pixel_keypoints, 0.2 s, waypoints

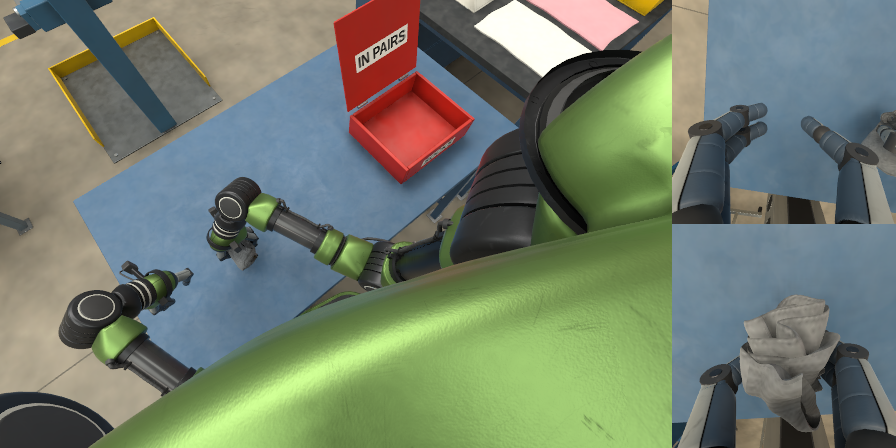R -257 68 821, 0 35 94, 77 -59 22, 20, tips 0 -19 146, 12 19 147, -12 18 147. L -393 163 740, -13 23 96, 68 -68 26, 37, tips 0 28 145, 12 -26 146, -12 -26 146. Base. Camera 852, 0 -35 -94

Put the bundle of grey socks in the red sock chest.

R388510473398537478409527476t500502500i500498500m500498500 L319596500349587499332608501t500500500i500500500m500500500 B500500500
